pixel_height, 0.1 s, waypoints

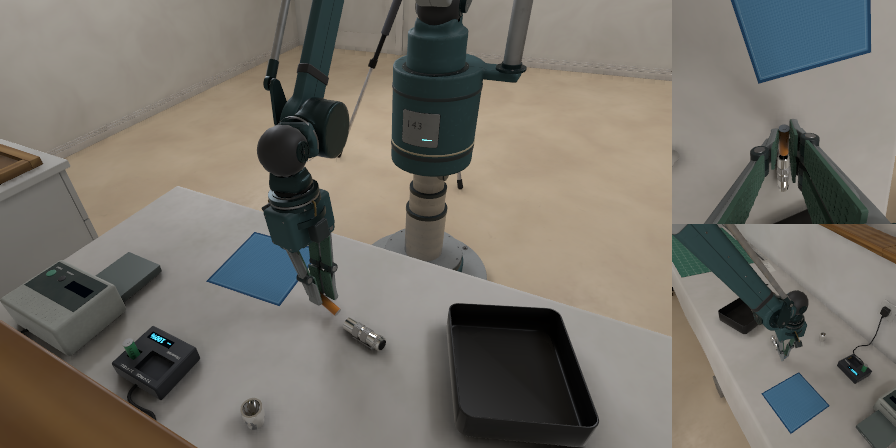R -70 624 616, 12 99 -8, 66 -2 75, 17. Camera 687, -3 60 80, 100 6 0

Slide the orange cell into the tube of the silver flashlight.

R317290059500497502483
